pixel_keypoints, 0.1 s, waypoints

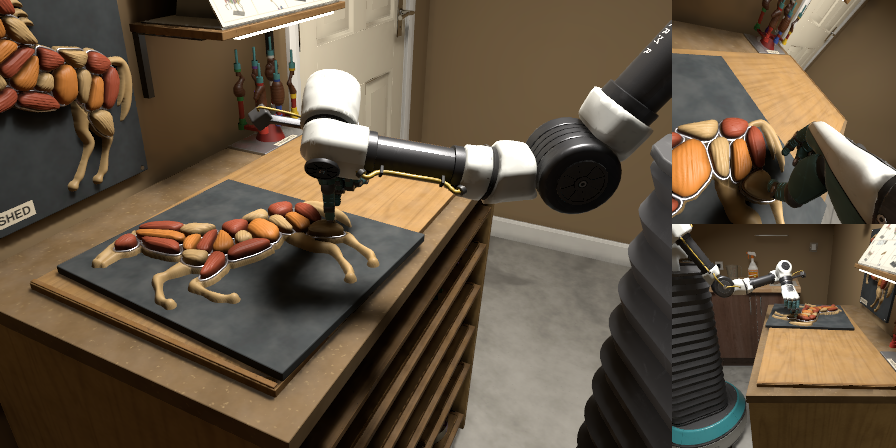R -3 -29 901, 1 88 47, 16 -46 87, 25, tips 17 20 125, 15 75 125, 7 43 74, -10 40 66, -22 39 59. Base. Camera 471, -1 -88 -47

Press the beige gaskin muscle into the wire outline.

R489380509489495508494474512t499499500i500499500m500501499r500500499l501500499 B500500500
